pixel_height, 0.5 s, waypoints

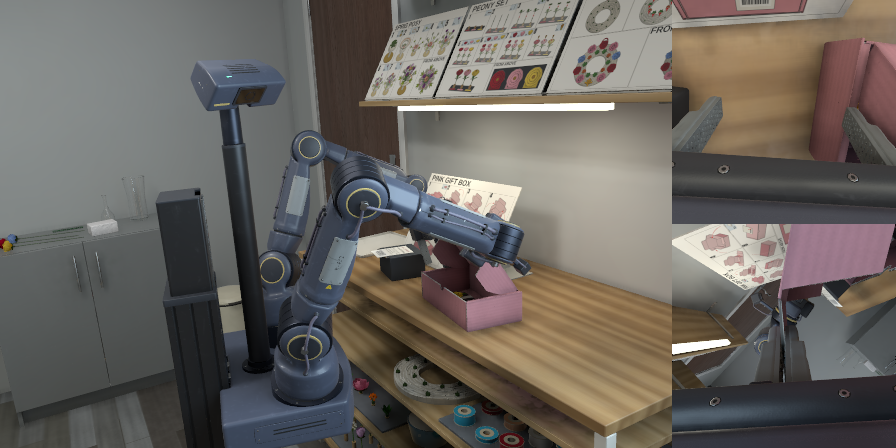R 289 364 1259, -3 23 97, -63 75 -19, 2. L 246 503 1532, 23 96 -13, 28 -19 -94, 110. Base. Camera 579, -2 24 97, 100 8 0

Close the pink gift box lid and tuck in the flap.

R469246195521500432498 L435264064505500503499 B500500500
